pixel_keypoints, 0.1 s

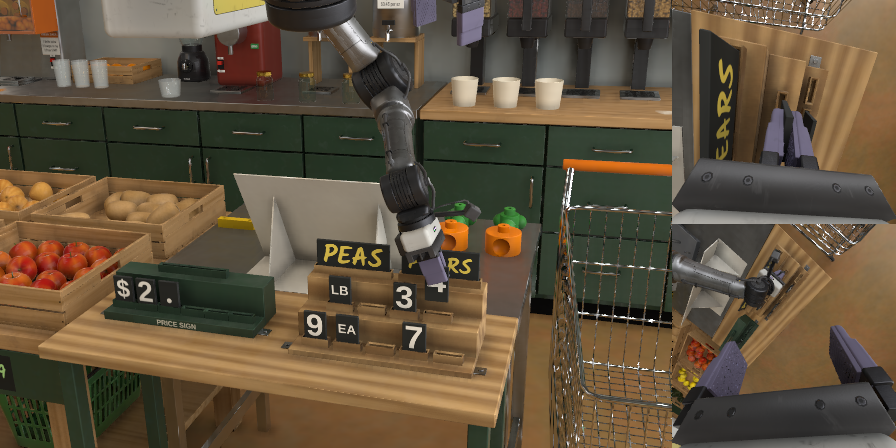R 163 -295 1175, 10 81 57, 53 45 -72, 94. L 186 95 1465, 36 91 21, -30 32 -90, 6. Camera 741, -3 -94 -34

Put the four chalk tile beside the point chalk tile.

R607109500 L571455493593547495594541491
